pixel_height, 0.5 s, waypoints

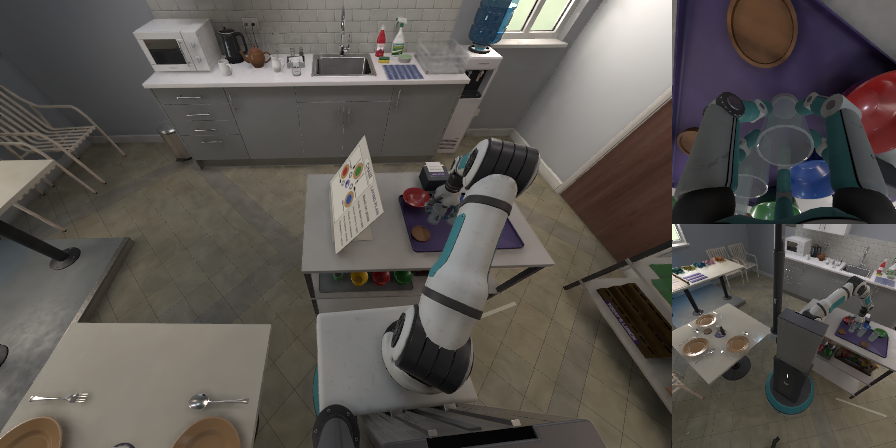R 455 776 628, 1 100 0, 39 0 92, 54, tips 0 -35 146, 34 -11 147, 21 28 147, -21 29 147, -34 -11 146. Base. Head -5 54. Camera 947, 0 81 59, 100 0 0

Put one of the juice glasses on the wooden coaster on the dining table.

R437211171500499501479t500511497i484505494m489486494r510486494l515505494 B500500500 E497499
